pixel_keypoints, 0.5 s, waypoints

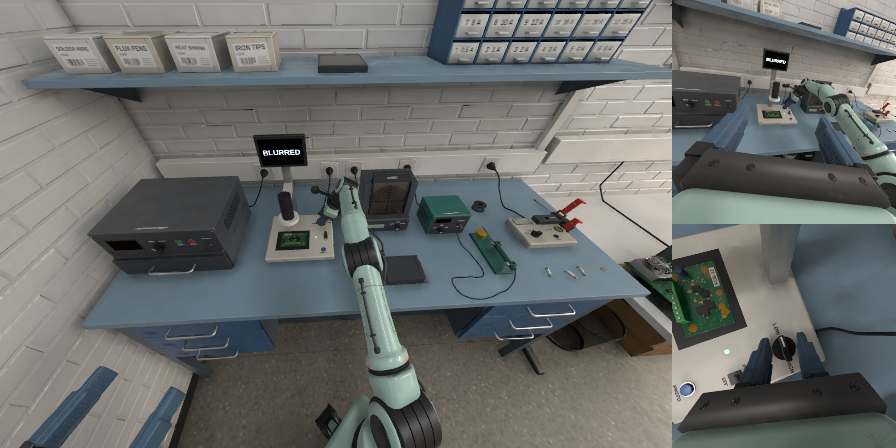R -63 -25 940, -45 44 78, 14 -83 55, 36. L -254 210 283, 21 -64 74, 98 15 -14, 94. Camera 703, 0 -71 -70

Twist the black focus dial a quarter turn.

R497469502483499502485483501 L180914499
